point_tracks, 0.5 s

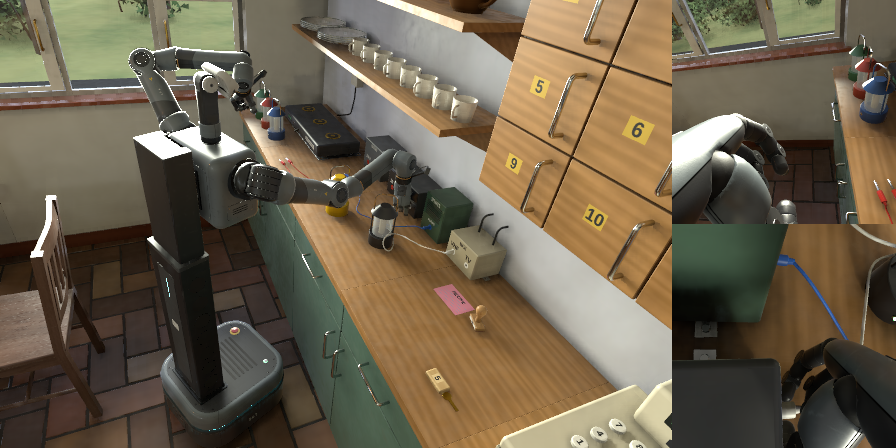R 290 -75 1826, 16 34 93, -24 93 -29, 7, tips 16 30 107, 25 63 109, 6 44 72, -13 41 63. L -352 -459 1780, 25 62 74, 74 37 -56, 13, tips 17 -26 107, 26 -67 109, 6 -44 75, -13 -40 67. Base. Camera 1892, 7 -82 -57
0: (403.9, 193.7, 1.715)
1: (404.9, 202.2, 1.830)
2: (403.7, 208.1, 1.822)
3: (0.016, 0.030, 0.107)
4: (0.025, 0.063, 0.109)
5: (0.006, 0.044, 0.072)
6: (-0.013, 0.041, 0.063)
10: (236.4, 85.4, 1.691)
11: (251.3, 111.5, 1.771)
12: (246.3, 109.6, 1.789)
13: (0.017, -0.026, 0.107)
14: (0.026, -0.067, 0.109)
15: (0.006, -0.044, 0.075)
16: (-0.013, -0.040, 0.067)
base: (0.000, 0.000, 0.000)

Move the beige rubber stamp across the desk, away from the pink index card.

0: (395.1, 188.2, 1.679)
1: (396.9, 196.5, 1.795)
2: (395.3, 204.0, 1.786)
3: (0.018, 0.025, 0.108)
4: (0.026, 0.067, 0.109)
5: (0.006, 0.044, 0.075)
6: (-0.013, 0.040, 0.067)
10: (236.3, 85.4, 1.691)
11: (251.3, 111.5, 1.770)
12: (246.2, 109.6, 1.789)
13: (0.017, -0.025, 0.108)
14: (0.025, -0.067, 0.109)
15: (0.006, -0.044, 0.076)
16: (-0.013, -0.041, 0.067)
base: (0.000, 0.000, 0.001)
